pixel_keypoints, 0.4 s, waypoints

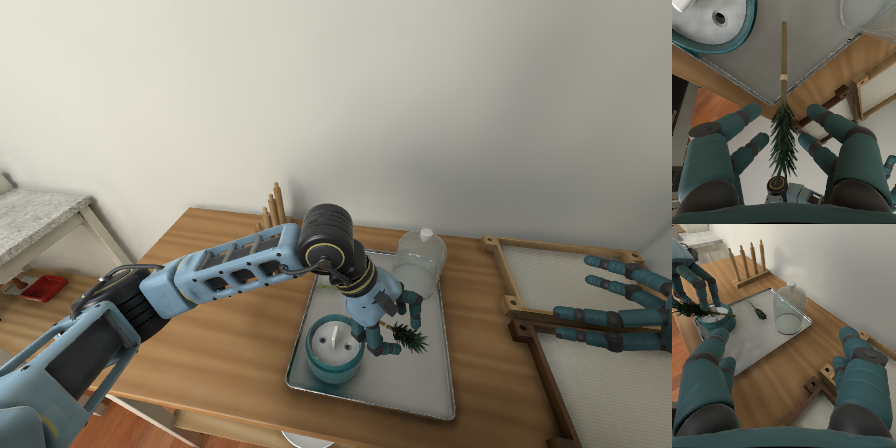R 362 105 394, -56 -8 83, 75 -46 47, 112, tips 19 -66 131, 19 66 131, -19 66 131, -19 -66 131. L 100 172 443, 50 70 51, 68 -68 26, 47, tips 19 31 131, 19 -31 131, -19 -25 130, -19 25 130. Base. Camera 604, 0 -75 -66

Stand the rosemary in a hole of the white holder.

R873653500728648500757569500 L506573509562611485547664457t500500499i500500499m500505498r500495498 B500500500
